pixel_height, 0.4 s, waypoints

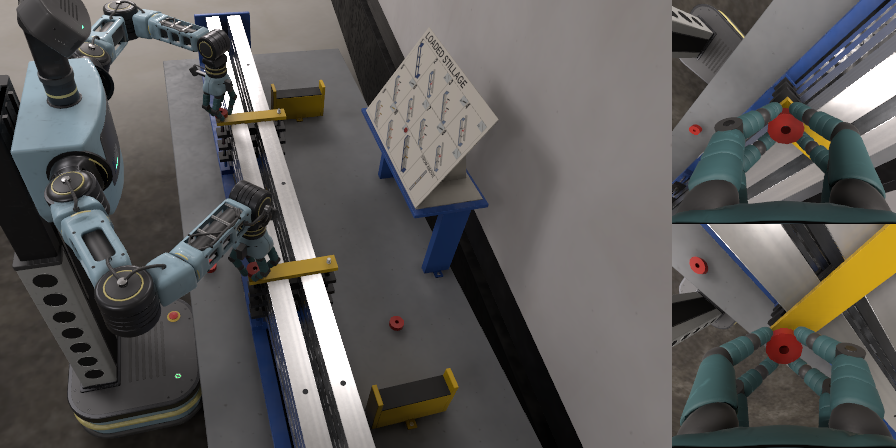R -106 999 762, 1 100 0, 90 -1 -44, 21, tips 19 -19 130, 19 18 130, -19 12 130, -19 -14 130. L -267 1001 1341, 0 100 0, 47 0 88, 6, tips 20 13 129, 19 -10 131, -19 -16 130, -19 21 131. Base. Camera 1265, 6 74 67, 100 -8 0

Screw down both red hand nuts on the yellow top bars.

R254267267500613500485t499510497i500481493m500486494r500514494 L220111265500613499494t499493497i500520489m500516493r500479492 B500500500
